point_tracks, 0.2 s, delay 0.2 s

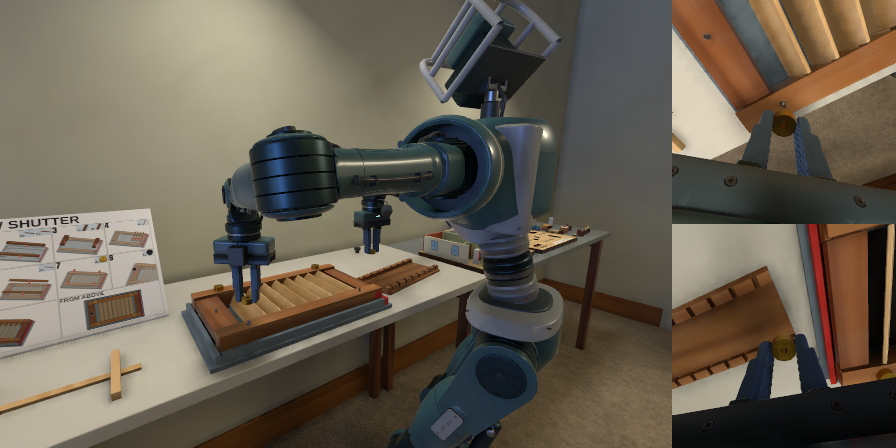R 111 77 969, 0 98 19, -82 11 -57, 23. L -181 147 641, 0 98 19, 99 2 -10, 23. Base. Camera 388, 0 -98 -19
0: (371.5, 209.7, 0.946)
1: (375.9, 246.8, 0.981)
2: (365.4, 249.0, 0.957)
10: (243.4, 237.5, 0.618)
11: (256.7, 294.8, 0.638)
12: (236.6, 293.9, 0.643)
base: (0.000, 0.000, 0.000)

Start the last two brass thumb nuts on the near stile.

0: (368.0, 208.9, 0.892)
1: (368.3, 248.6, 0.924)
2: (366.2, 250.3, 0.905)
10: (243.5, 237.2, 0.618)
11: (251.5, 294.3, 0.640)
12: (241.8, 293.8, 0.642)
